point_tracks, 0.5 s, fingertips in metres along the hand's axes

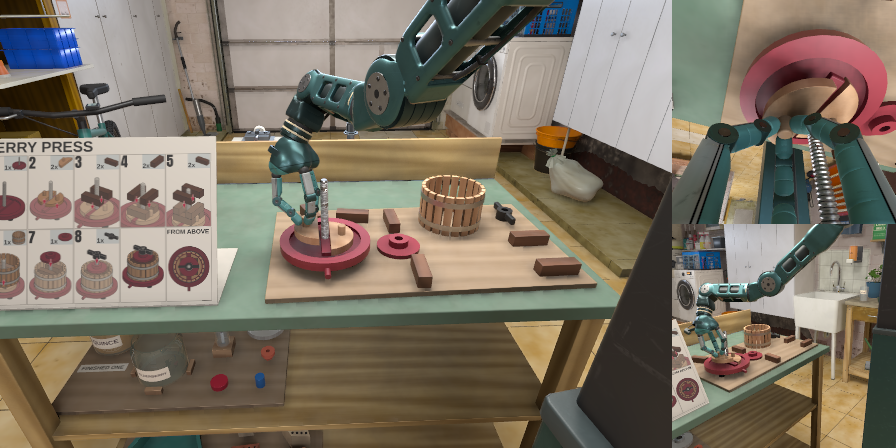R -63 -14 789, 18 97 18, 98 -17 -7, 11, tips 0 -13 152, 13 8 152, -11 6 152. Base. Camera 458, 0 -88 -47
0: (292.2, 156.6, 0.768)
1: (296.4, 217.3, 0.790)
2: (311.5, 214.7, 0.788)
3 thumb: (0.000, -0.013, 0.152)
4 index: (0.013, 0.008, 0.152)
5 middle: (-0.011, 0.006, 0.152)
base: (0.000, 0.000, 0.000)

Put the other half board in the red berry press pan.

0: (294.6, 167.1, 0.776)
1: (301.4, 226.3, 0.800)
2: (311.0, 224.7, 0.798)
3 thumb: (0.001, -0.002, 0.147)
4 index: (0.001, -0.003, 0.144)
5 middle: (0.000, 0.000, 0.146)
